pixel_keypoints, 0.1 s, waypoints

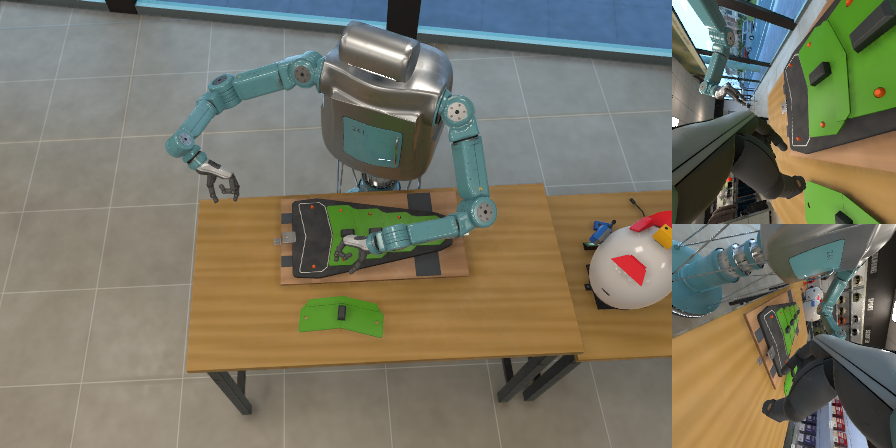R -352 -82 1875, 8 89 45, 100 -7 -4, 29, tips 15 17 125, 15 78 125, 6 44 74. L 26 123 1804, -39 77 51, 74 59 -33, 29, tips 16 -16 124, 15 -77 126, 6 -43 74. Base. Camera 2601, -2 -48 -88

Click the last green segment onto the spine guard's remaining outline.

R383408500380461500398459500t500499500i500500500m500500499 L521522495515575494501561494t500500500i500500499m500500500 B500499500
